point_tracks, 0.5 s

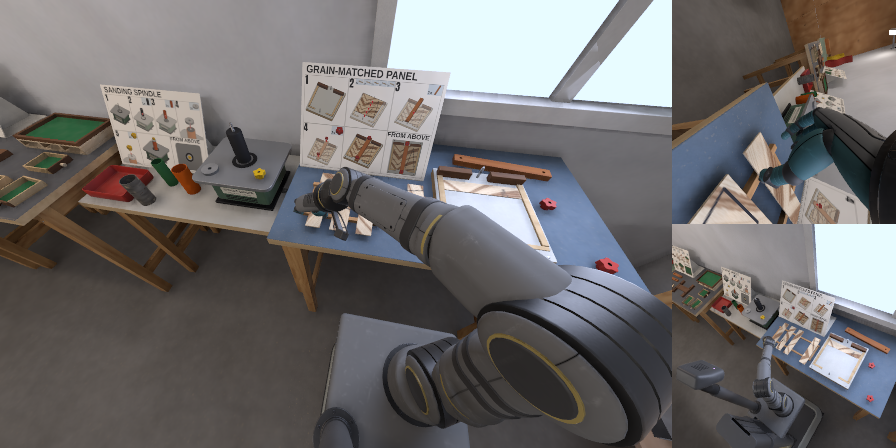R -62 -28 593, 8 22 97, -98 -16 12, 34, tips 13 7 105, 13 71 106, 5 37 63. Base. Camera 1371, 0 -60 -80
0: (301.2, 197.9, 0.476)
1: (321.5, 214.1, 0.590)
2: (301.8, 211.0, 0.596)
3: (0.013, 0.007, 0.105)
4: (0.013, 0.071, 0.106)
5: (0.005, 0.037, 0.063)
base: (0.000, 0.000, 0.000)

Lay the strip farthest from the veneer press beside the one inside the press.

0: (301.6, 200.8, 0.483)
1: (321.5, 216.3, 0.597)
2: (302.0, 213.3, 0.603)
3: (0.013, 0.008, 0.105)
5: (0.006, 0.037, 0.063)
